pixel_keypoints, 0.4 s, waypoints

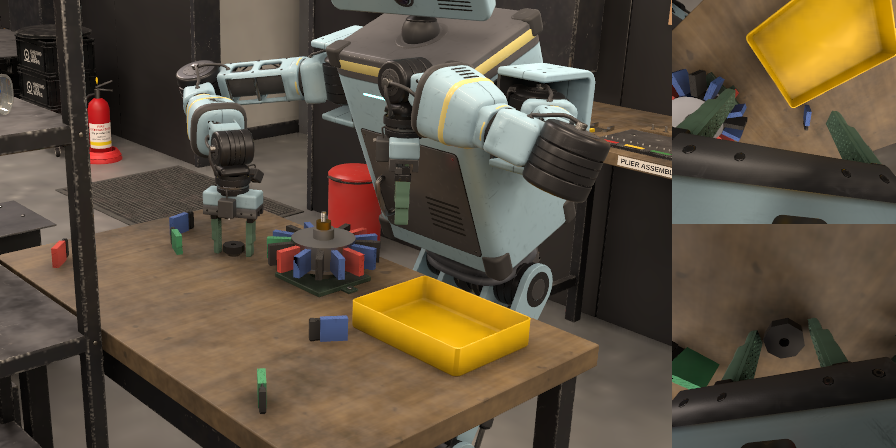R -206 49 1924, -2 95 32, 97 10 -23, 57. L 108 -30 1578, -2 95 32, -6 32 -95, 110. Base. Camera 682, 2 -95 -32

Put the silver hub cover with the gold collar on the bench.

R397436496378518497417524496 L567366500 B500500500
